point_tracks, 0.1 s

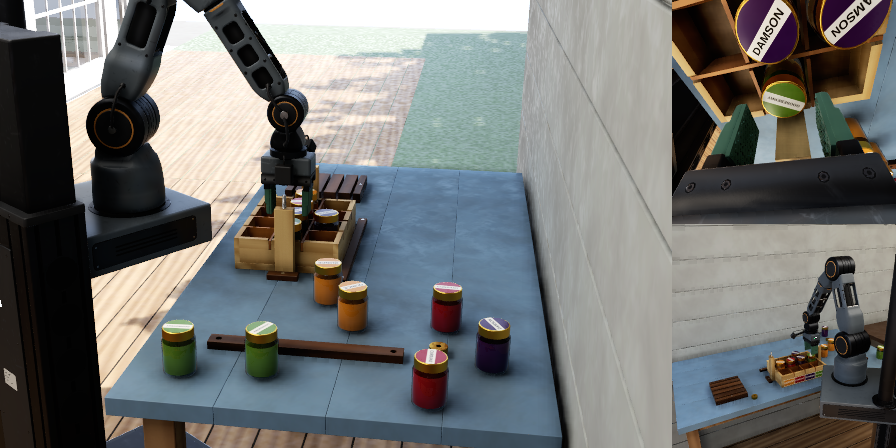R -90 -34 1751, -1 94 34, 99 7 -16, 58. Base. Camera 1492, 1 -94 -34
0: (287.4, 144.8, 1.711)
1: (268.1, 204.2, 1.757)
2: (307.8, 206.8, 1.745)
base: (0.000, 0.000, 0.000)

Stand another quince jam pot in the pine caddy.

0: (290.0, 121.7, 1.684)
1: (270.0, 181.7, 1.737)
2: (311.4, 185.9, 1.714)
